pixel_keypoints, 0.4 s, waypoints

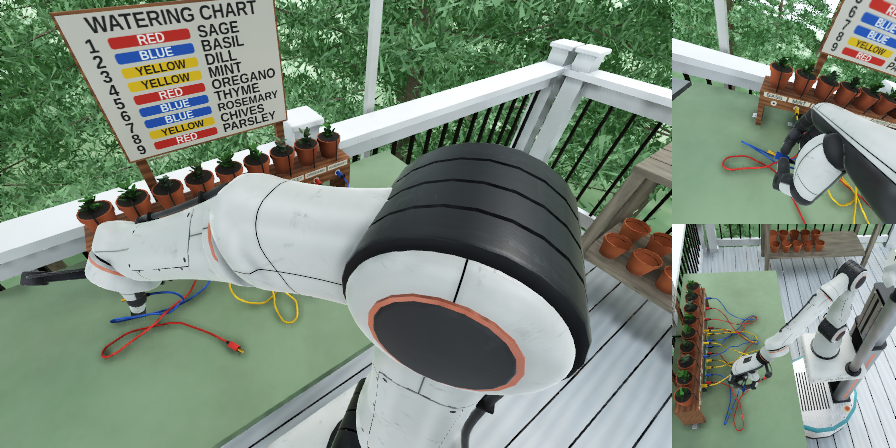R -399 151 642, -28 77 58, -31 -64 70, 0, tips 23 52 154, 27 78 157, 9 64 89, -15 61 79, -32 59 72. Base. Head -33 44. Camera 721, 0 -72 -69

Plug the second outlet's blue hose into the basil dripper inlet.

R288543502293599521299583526t504523488i504479486r500500500l501499500
